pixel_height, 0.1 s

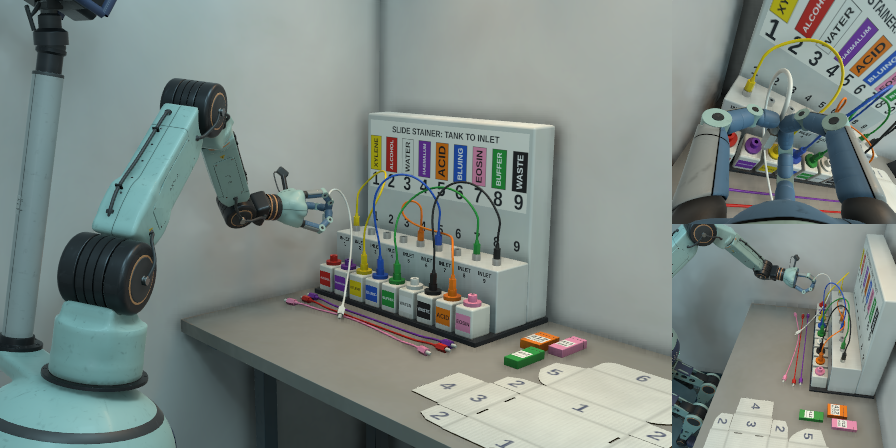R -15 381 1955, 82 13 56, 56 -1 -83, 1, tips 0 -14 132, 2 2 132, -8 7 131. Base. Camera 610, 0 21 98, 100 0 0

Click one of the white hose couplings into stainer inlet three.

R329208229501499499499t500511493i486491488m510492491 B500500500
